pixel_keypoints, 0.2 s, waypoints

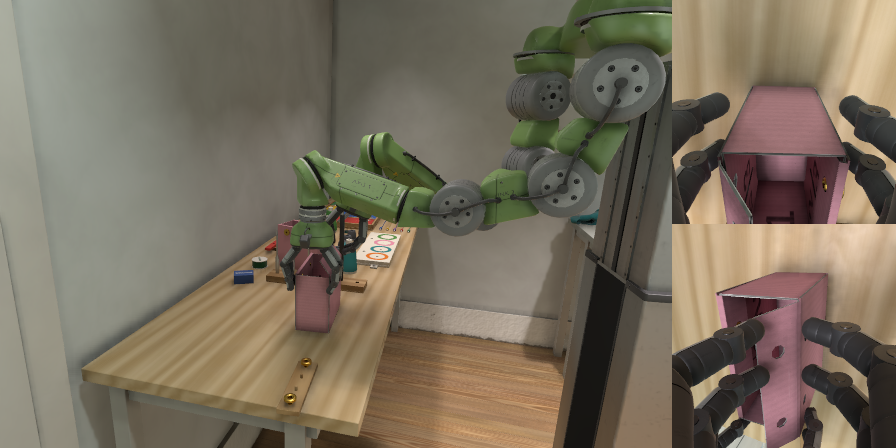R 8 51 1074, -36 89 29, 91 40 -7, 24, tips 19 -20 146, 18 20 146, -18 20 146, -18 -19 146. L -55 135 967, -2 97 25, -99 -6 16, 72, tips 19 44 147, 18 -44 147, -18 -46 146, -18 46 146. Base. Camera 487, 2 -97 -25

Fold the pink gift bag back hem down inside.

R517471503492531503505539504t500500501i500500500m500501500r500498502 L476511500453585501496591500t500500500i500499500m500525497r500475497 B500500500
